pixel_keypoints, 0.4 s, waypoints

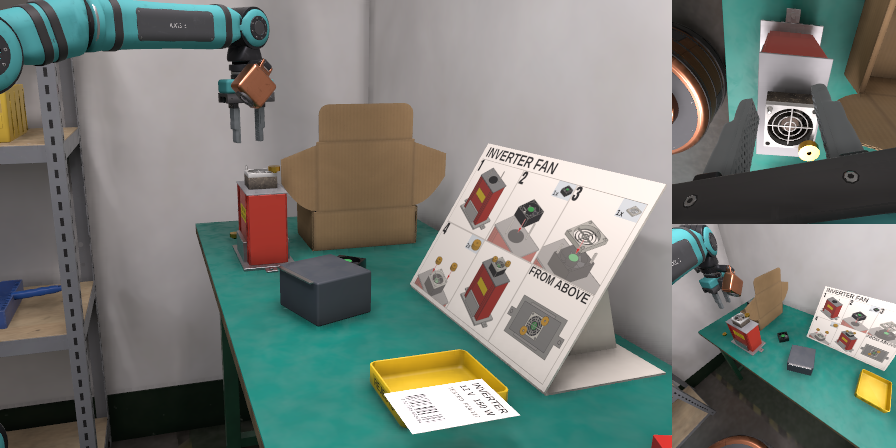R -190 -190 1359, 0 97 26, 82 -15 55, 43. Camera 411, 0 -97 -25

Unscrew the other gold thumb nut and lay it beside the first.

R430285448418373469446375429
